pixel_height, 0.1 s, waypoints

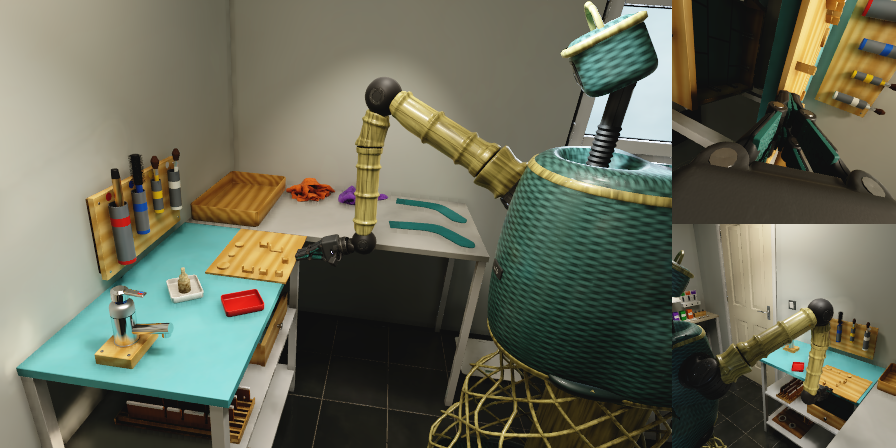R -77 710 1325, -94 34 11, -33 -94 5, 0. Base. Camera 731, 3 40 91, 100 -7 0

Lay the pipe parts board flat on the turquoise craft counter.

R293253019500500501500 B499500501
